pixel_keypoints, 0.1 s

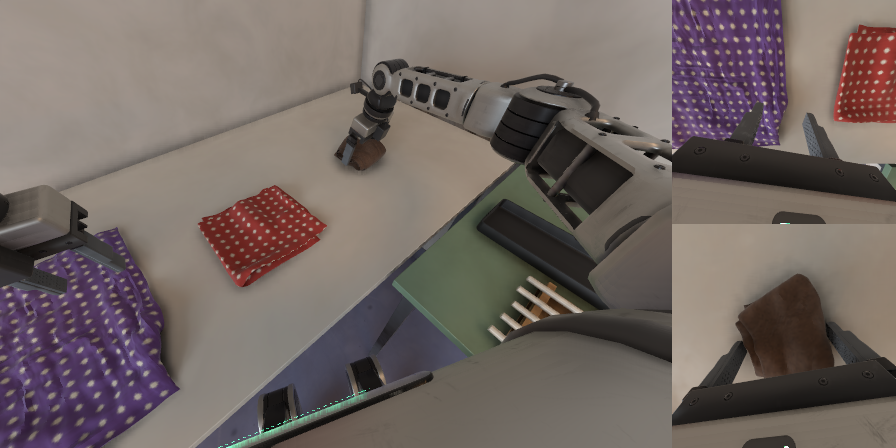R 67 -209 658, -22 44 87, 66 -59 47, 110. L -322 63 297, -5 53 84, 88 -38 29, 55. Base. Head -17 52. Camera 1213, 0 -62 -78

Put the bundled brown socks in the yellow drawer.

R537341516 L136496500
